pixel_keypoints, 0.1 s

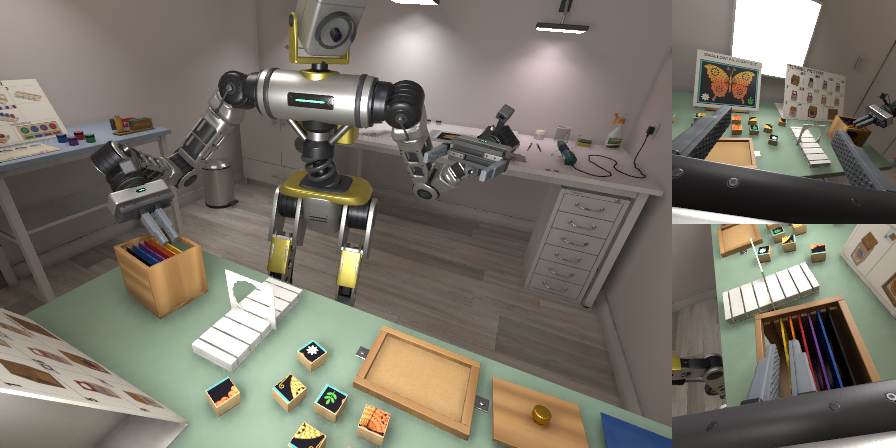R -348 27 706, 61 79 -9, -58 36 -73, 12. L 233 -115 665, -72 36 -60, -70 -39 60, 110. Base. Camera 501, 5 -88 -47

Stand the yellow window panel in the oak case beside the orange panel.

R300447495339510495325519495 B500500500
